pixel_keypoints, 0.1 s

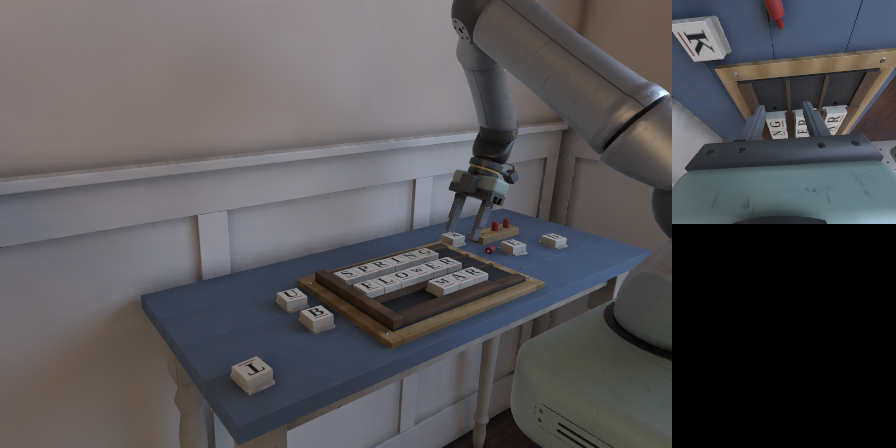R 268 14 1055, -31 95 9, 57 26 -78, 54. Base. Camera 1212, 1 -95 -31

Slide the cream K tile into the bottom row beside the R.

R632419543608492555633505557 B500500500
